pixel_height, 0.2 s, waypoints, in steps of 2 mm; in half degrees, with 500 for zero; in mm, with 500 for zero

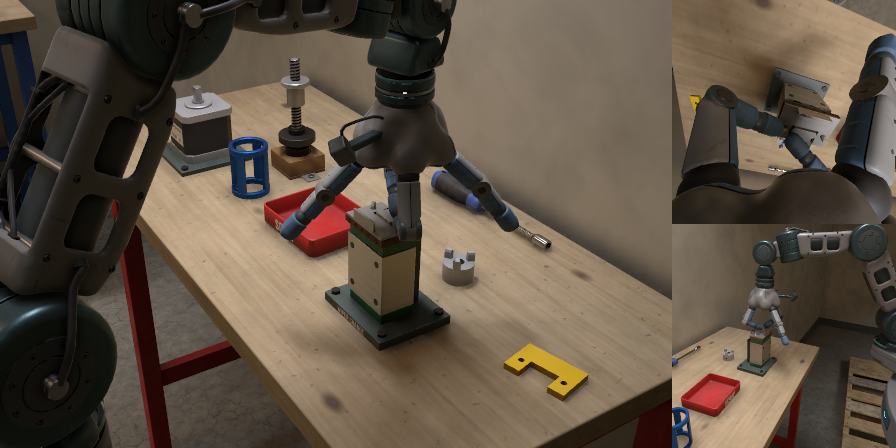R 67 456 775, 0 100 0, -6 0 100, 10, tips 0 -14 127, 120 0 142, 0 14 128, -120 0 142. Camera 1396, 0 50 87, 100 1 0

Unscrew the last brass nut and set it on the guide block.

R399234470500558500499t500502500i503500497m500498500r496500497
